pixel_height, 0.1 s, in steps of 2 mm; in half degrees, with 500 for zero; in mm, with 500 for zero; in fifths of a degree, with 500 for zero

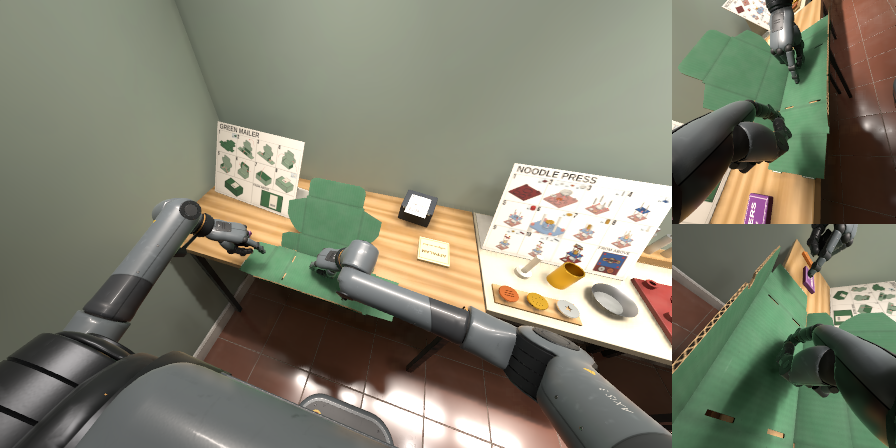R -16 637 378, 12 98 18, -87 1 50, 0, tips 36 77 94, 29 110 120, 6 40 65, -13 38 60. L -297 578 418, -3 100 7, -96 -1 -28, 0, tips 35 -78 94, 30 -110 121, 6 -40 65, -13 -38 60. Head 18 47. Camera 1453, 0 73 68, 100 0 0

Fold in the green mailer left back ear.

R331274405498500497500t500500500i500494502m500500501r500500500 L241251438500500500500i499501500m500500500r500500500
